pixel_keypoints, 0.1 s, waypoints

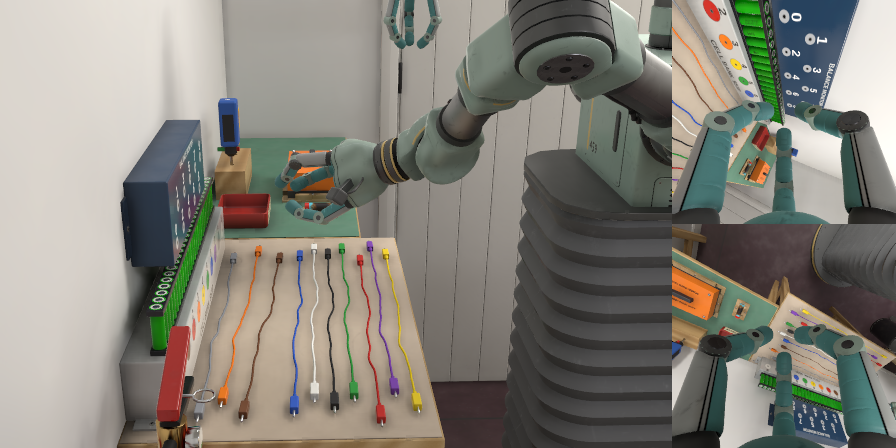R 144 -354 1545, 0 93 37, 2 37 -93, 26, tips 0 -22 147, 18 10 146, -18 10 146. L -61 -48 1150, -84 21 50, -53 -55 -65, 26, tips 0 21 146, 18 -10 146, -18 -10 146. Base. Camera 635, 0 -93 -37

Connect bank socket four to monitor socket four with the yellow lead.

R575135500572222502575229498t500500499i500500500m500500500 L534452493449495465467517476t500500500i500500500m500500500 B500500500
